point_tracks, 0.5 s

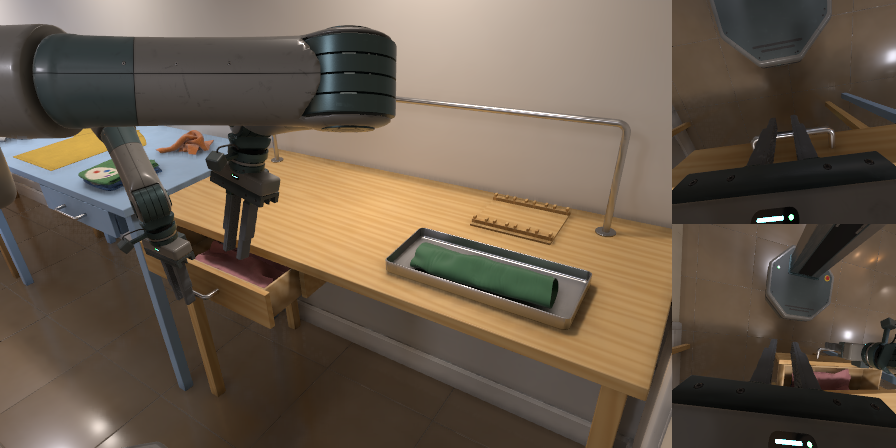R -190 46 942, -19 88 43, -78 -40 47, 26. L -368 175 1205, 13 85 51, -79 -22 57, 26. Base. Camera 1419, -8 -87 -48
0: (242.5, 189.5, 0.891)
1: (243.9, 252.1, 0.931)
2: (227.2, 241.9, 0.953)
10: (169.3, 254.6, 1.144)
11: (178.1, 292.1, 1.218)
12: (189.9, 297.9, 1.192)
base: (0.000, 0.000, 0.000)

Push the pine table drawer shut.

0: (242.6, 189.6, 0.891)
1: (244.0, 252.2, 0.931)
2: (227.4, 242.0, 0.953)
10: (189.2, 243.5, 1.180)
11: (197.2, 280.3, 1.255)
12: (208.9, 285.6, 1.229)
